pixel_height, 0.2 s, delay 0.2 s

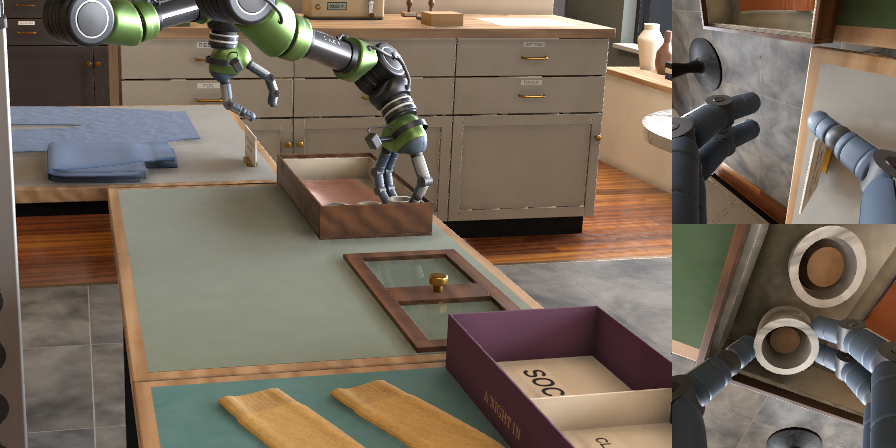R 129 490 1948, 0 100 0, -69 0 72, 38, tips 0 -28 145, 12 28 146, -12 28 147. L -149 392 2320, 55 83 12, -81 56 -17, 35, tips 0 27 146, 12 -26 146, -12 -26 146. Base. Camera 545, 1 27 96, 100 -2 0

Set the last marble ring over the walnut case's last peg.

R400202047500500500486t500505500i500495499m500495500 L259106153500500500499t500499500i500500500m500500500 B500500500
